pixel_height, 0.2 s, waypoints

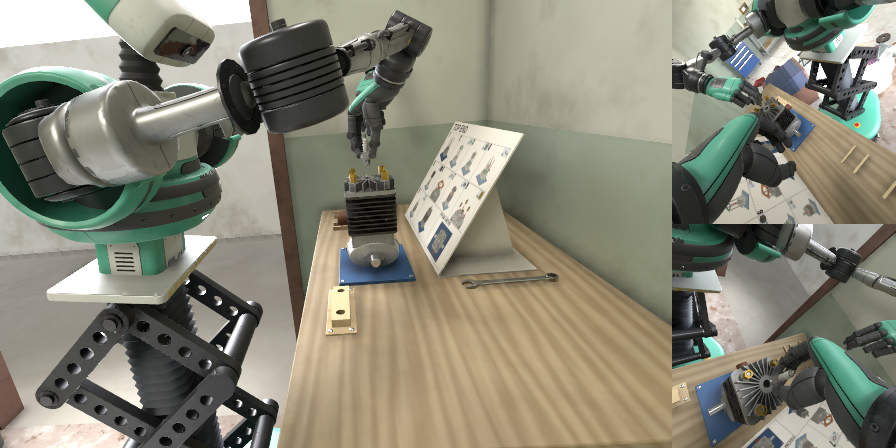R 54 99 776, 0 100 0, -58 0 81, 13, tips 15 33 124, 23 62 125, 6 60 124, -10 43 56, -22 41 51. L 78 66 1025, 0 100 -1, 34 0 94, 20, tips 15 -30 124, 24 -65 126, 7 -64 125, -10 -40 66, -21 -39 59. Base. Camera 347, -3 30 95, 100 9 0

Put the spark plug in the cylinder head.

R367154239501500499487t503513495i498489496m500497499r500500500l500500500 L367124282t500500501i501500500m500500500r500500500l500500499 B500500500
